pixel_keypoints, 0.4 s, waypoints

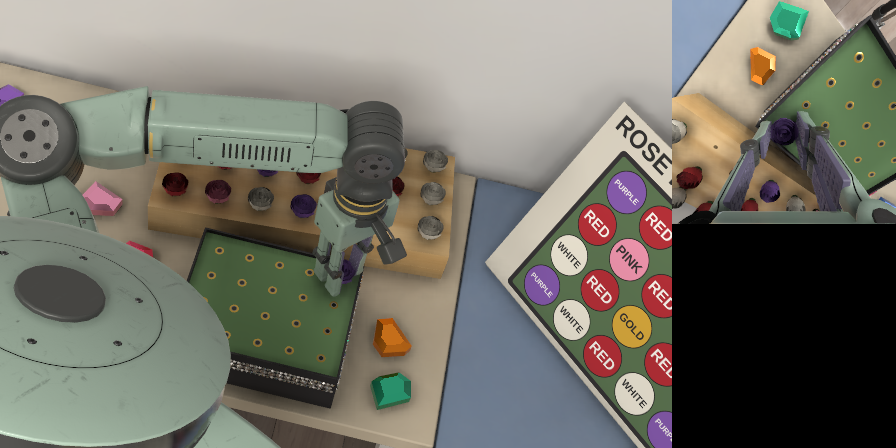R 9 56 1425, -13 59 79, -82 38 -42, 31. Base. Camera 1261, 13 -59 -79

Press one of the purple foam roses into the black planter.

R519483502526552504484582500 B500500500
